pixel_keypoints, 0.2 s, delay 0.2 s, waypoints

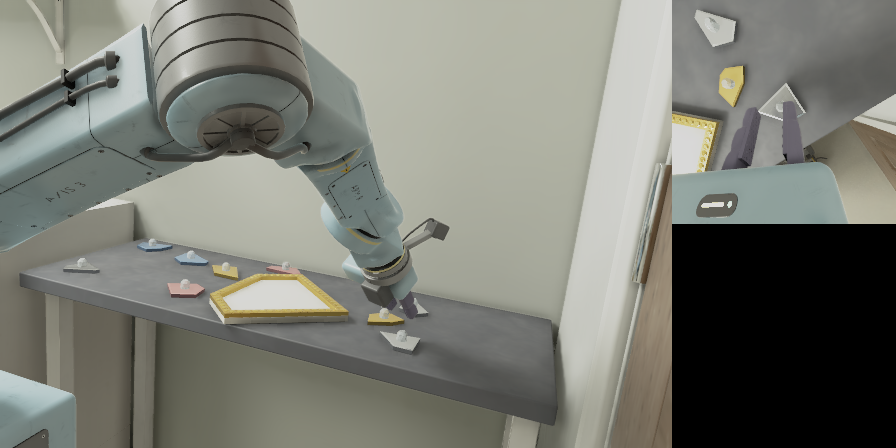R 103 122 776, 37 70 61, 70 22 -68, 28. Camera 329, 9 -97 -20

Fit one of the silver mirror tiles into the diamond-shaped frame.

R546554506559625507585642508
